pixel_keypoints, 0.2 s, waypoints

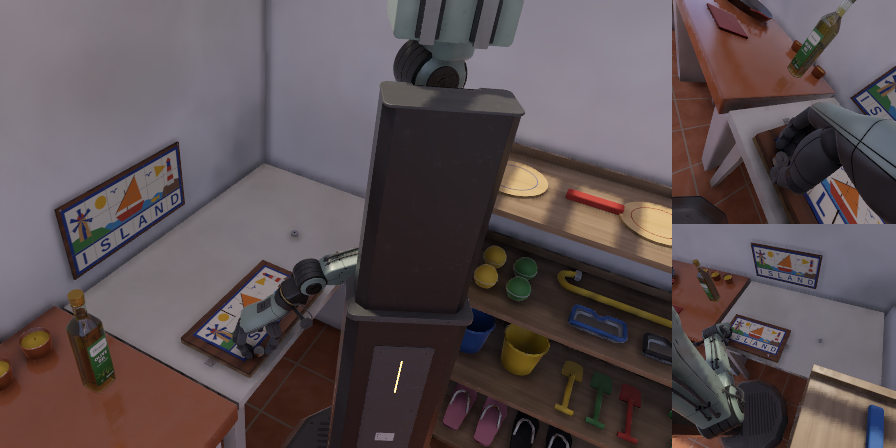R -200 323 1404, -7 81 59, -99 0 -13, 29, tips 20 32 148, 31 80 149, 8 80 150, -14 48 80. Base. Camera 1145, 8 -80 -59

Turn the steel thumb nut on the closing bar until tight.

R422636500434683501412685499t500500500i500501500m500501500r500500500 B500500500
